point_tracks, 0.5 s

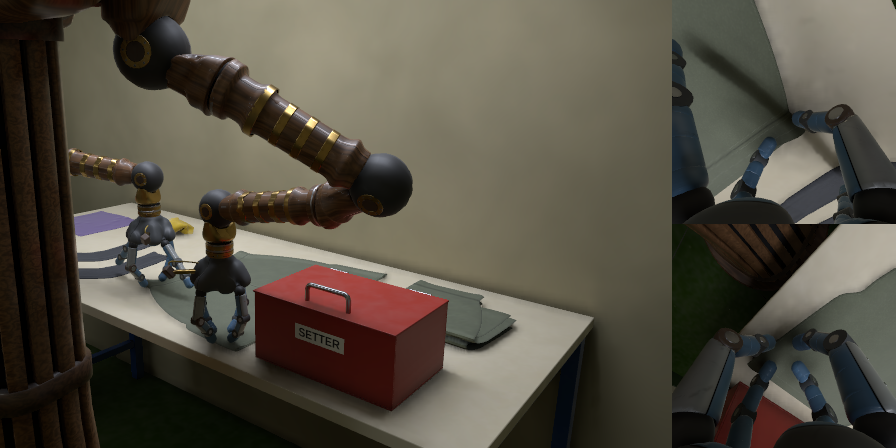R -255 240 1382, -2 97 26, 58 -20 79, 40, tips 0 -30 179, 29 0 178, 0 30 179, -30 0 179. L -503 149 1696, -3 97 26, -57 20 -79, 40, tips 0 29 178, 146 0 157, 0 -30 179, -146 0 157. Base. Camera 626, 3 -96 -26
0: (219.6, 279.5, 1.351)
1: (211.1, 334.5, 1.358)
2: (230.5, 325.5, 1.406)
3: (0.000, -0.030, 0.179)
4: (0.029, 0.000, 0.178)
5: (0.000, 0.030, 0.179)
6: (-0.030, 0.000, 0.179)
10: (149.8, 235.3, 1.665)
11: (143.2, 280.1, 1.672)
12: (160.8, 274.3, 1.719)
13: (0.000, 0.029, 0.178)
14: (0.146, 0.000, 0.157)
15: (0.000, -0.030, 0.179)
16: (-0.146, 0.000, 0.157)
base: (0.000, 0.000, 0.000)

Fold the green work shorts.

0: (219.8, 281.5, 1.353)
1: (211.2, 336.5, 1.360)
2: (230.8, 327.5, 1.408)
4: (0.030, 0.000, 0.179)
6: (-0.029, 0.000, 0.179)
10: (149.9, 237.1, 1.665)
11: (143.4, 282.0, 1.673)
12: (160.9, 276.1, 1.720)
15: (0.000, -0.029, 0.179)
